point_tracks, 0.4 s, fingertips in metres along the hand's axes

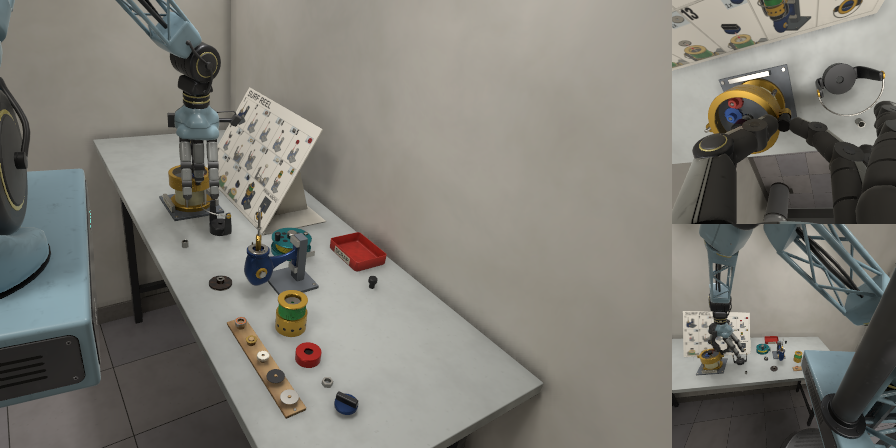R -345 -131 1183, -14 82 55, 29 57 -77, 13, tips 0 -19 175, 30 110 168, 0 17 177, -30 110 168. Camera 603, 11 -88 -47
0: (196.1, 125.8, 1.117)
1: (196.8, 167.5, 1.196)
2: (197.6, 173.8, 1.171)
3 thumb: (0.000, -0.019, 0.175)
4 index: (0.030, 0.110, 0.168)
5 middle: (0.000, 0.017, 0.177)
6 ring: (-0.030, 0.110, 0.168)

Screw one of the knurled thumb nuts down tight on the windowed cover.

0: (194.7, 126.8, 1.117)
1: (197.4, 169.7, 1.192)
2: (196.3, 173.5, 1.175)
3 thumb: (0.000, -0.007, 0.170)
4 index: (0.030, 0.107, 0.170)
5 middle: (0.000, -0.003, 0.168)
6 ring: (-0.030, 0.106, 0.171)
